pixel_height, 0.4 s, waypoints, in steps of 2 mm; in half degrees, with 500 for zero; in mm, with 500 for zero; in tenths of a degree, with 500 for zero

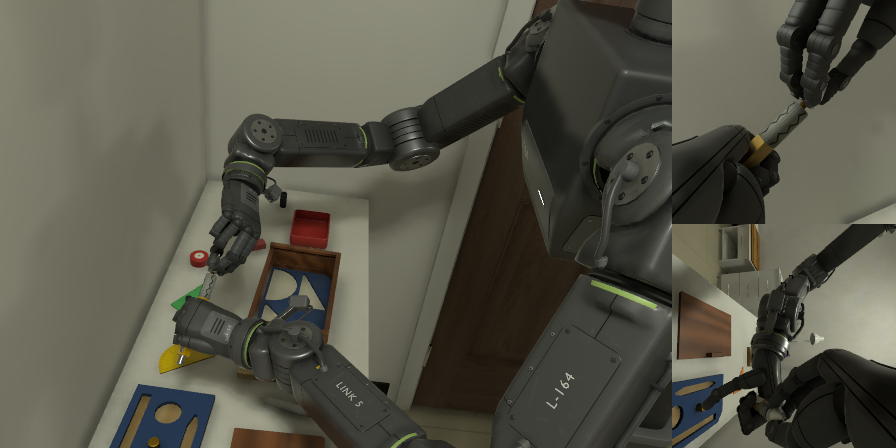R -107 525 621, -50 70 -51, 51 -24 -83, 8, tips 12 29 104, 20 50 105, 5 50 105, -8 36 47, -19 35 43. L -141 603 583, -47 69 55, 83 56 0, 17, tips -11 -5 100, 17 -35 53, 4 -35 55, -8 -32 46, -18 -31 47. Base. Camera 1516, 7 57 82, 99 -12 0

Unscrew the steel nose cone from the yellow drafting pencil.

R216263495519450586492t501512496i499494498m500493497r500500500l500500500 L188319457500500500501t500501500i500499499m500499499r500499501l500497497 B500500500
